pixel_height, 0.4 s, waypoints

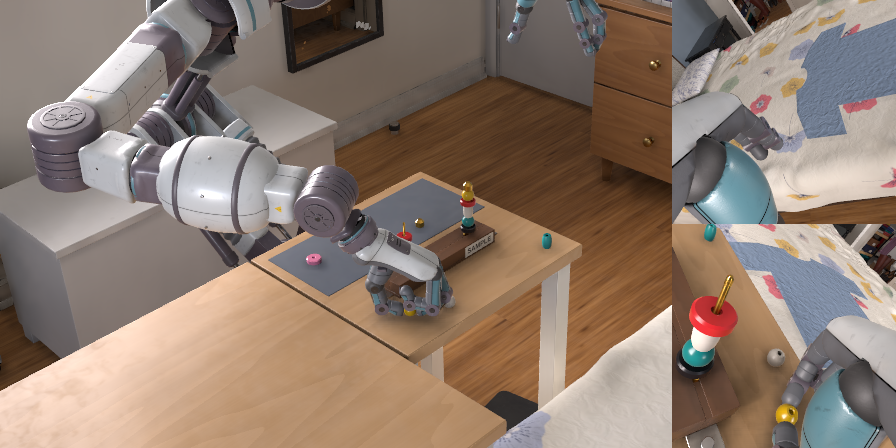R 44 1057 1428, 0 100 0, 99 0 -16, 6, tips 24 37 133, 27 74 135, 9 53 89. L 329 790 1863, 0 100 0, -88 0 48, 119, tips 22 14 152, 30 -130 154, 6 -130 154. Camera 1058, -4 52 85, 100 7 0

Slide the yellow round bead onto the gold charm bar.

R408278060500496500494t501503499i501497499m500501495 L551039268
